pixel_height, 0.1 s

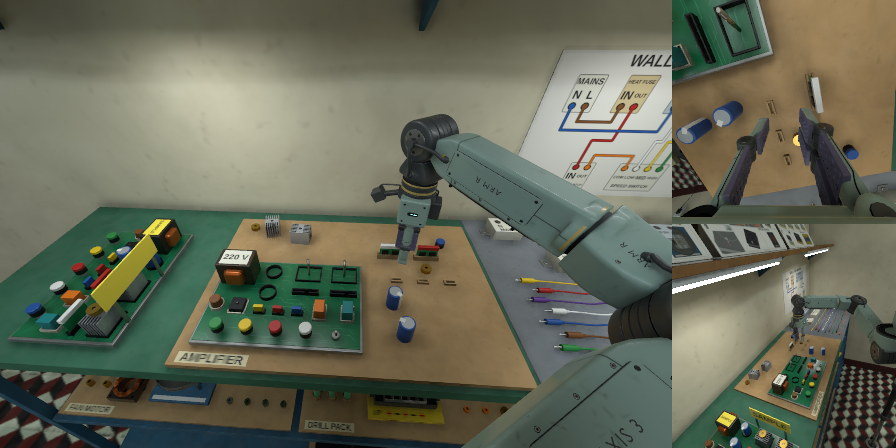R 150 412 438, -1 100 -1, 32 1 95, 38. Base. Head 4 38. Camera 505, 0 62 79, 100 0 0

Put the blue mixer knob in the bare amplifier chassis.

R423235093501500499500 B500500500
